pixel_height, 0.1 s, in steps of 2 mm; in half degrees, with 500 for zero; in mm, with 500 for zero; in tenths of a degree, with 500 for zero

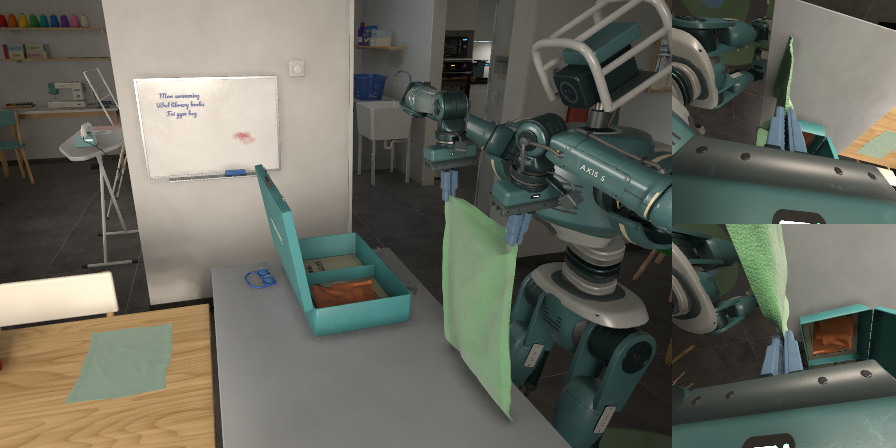R 266 348 1085, 6 100 3, -96 7 -26, 4. L 332 348 826, 1 97 26, -96 8 -26, 3. Base. Camera 1550, 0 36 93, 100 0 0

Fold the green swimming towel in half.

R439201593499500502498 L503246593500500502499 B500500500
